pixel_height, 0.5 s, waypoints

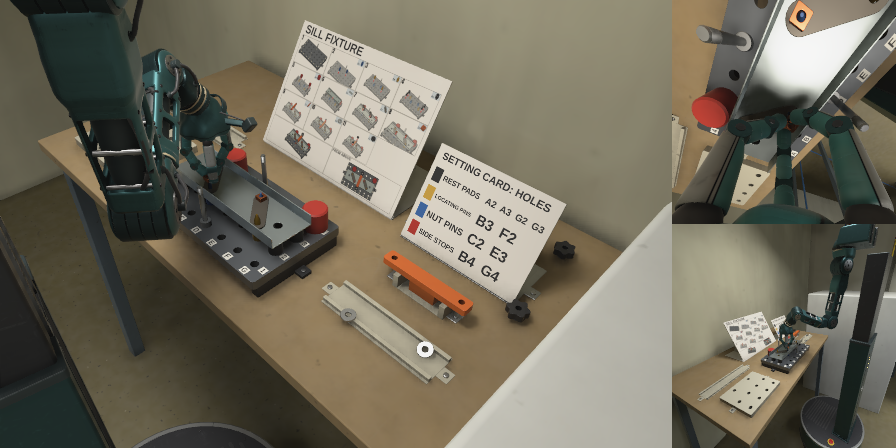R -236 660 916, 1 100 0, -71 0 -71, 9, tips 0 -5 151, 15 9 152, -14 8 152. Base. Camera 776, 1 66 76, 100 -1 0

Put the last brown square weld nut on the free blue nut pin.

R212177101501496501491t500502499i493496497m509496495 B500500500
